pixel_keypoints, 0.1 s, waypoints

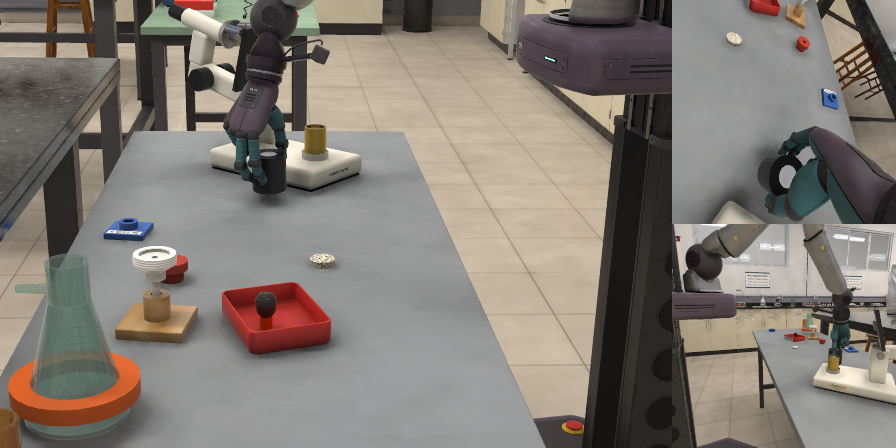R -110 -96 1717, 18 80 58, -53 57 -62, 53, tips 15 11 124, 24 79 126, 6 80 125, -9 40 58, -21 40 53. Camera 529, 1 -95 -33

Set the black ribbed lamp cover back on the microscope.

R423251484438334486427364487t501517498i499491499m500490498r500500499l500500500
